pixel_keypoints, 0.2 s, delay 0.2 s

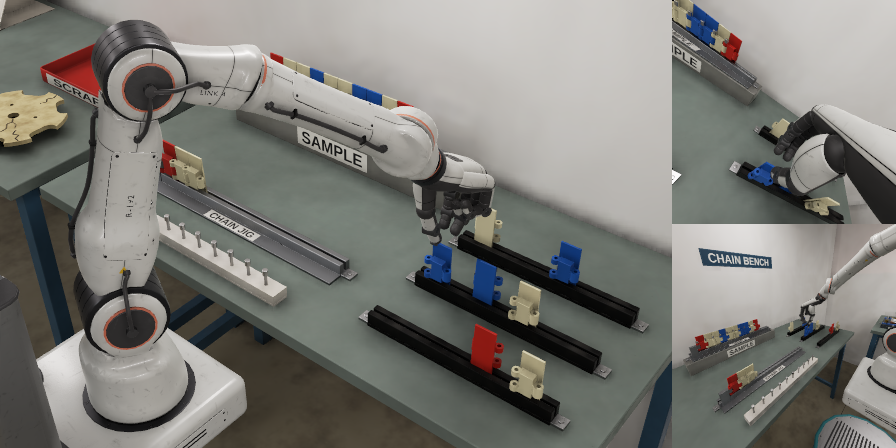R 186 8 1579, 5 78 62, 67 -48 56, 20, tips 22 46 177, 34 87 178, 9 87 178, -14 57 94, -30 56 84. Base. Camera 1097, -2 -80 -60

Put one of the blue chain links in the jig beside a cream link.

R606447516600534518608524512t500510500i500491500m500489500r500500500l500500500 B500500500
